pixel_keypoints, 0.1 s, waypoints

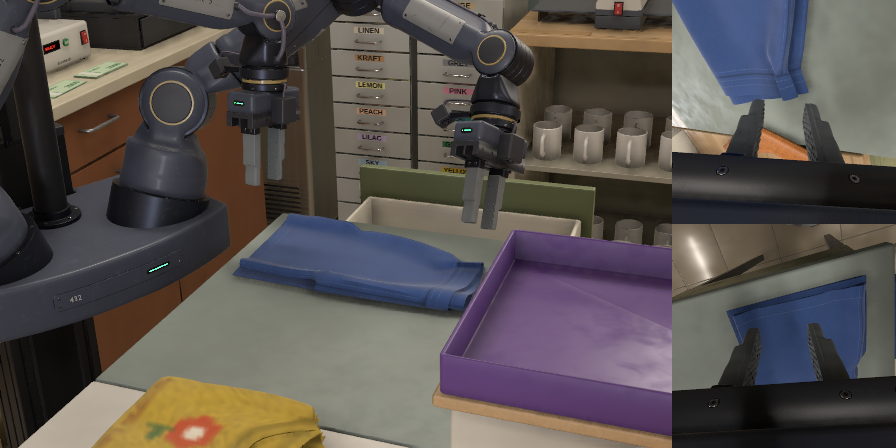R -103 -72 1387, -2 97 26, 55 -20 81, 41. L 195 -9 1313, -16 98 -11, 69 20 70, 34. Base. Camera 760, -4 -92 -40

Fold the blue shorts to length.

R410315464395450465426437469 L658362482657497490625487493 B500500500
